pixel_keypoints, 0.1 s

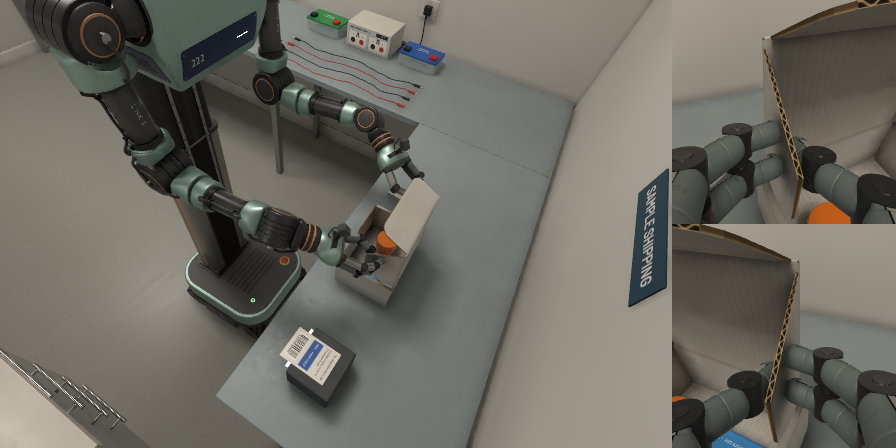R 89 81 800, 89 31 32, -7 80 -59, 0, tips 0 -9 144, 12 8 146, -12 7 144. L 204 -74 924, 48 87 -12, -83 41 -37, 0, tips 0 8 145, 12 -9 146, -12 -7 145. Base. Camera 882, 7 -59 -81

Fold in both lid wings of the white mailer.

R495521512541539512541550512t500509496i500489496m500500499 L552403491570465490578460493t500488494i500512495m500506498 B500500500
